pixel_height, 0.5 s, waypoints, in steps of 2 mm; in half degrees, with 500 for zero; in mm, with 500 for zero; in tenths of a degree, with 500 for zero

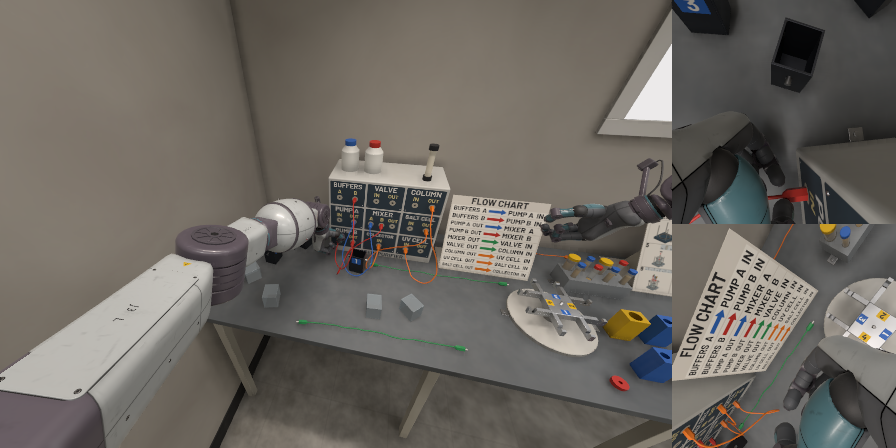R 572 394 557, -91 27 32, 35 91 23, 7, tips 24 39 133, 26 78 136, 8 55 93. L 11 679 805, 73 60 34, 63 -78 1, 7, tips 24 -38 133, 27 -78 136, 8 -54 93. Base. Camera 1536, 0 58 82, 100 0 0

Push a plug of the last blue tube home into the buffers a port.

R541223572501499499499t500499500i500500500m500499500 L320242460504501498499t500500500i500500500m500500500 B500500500
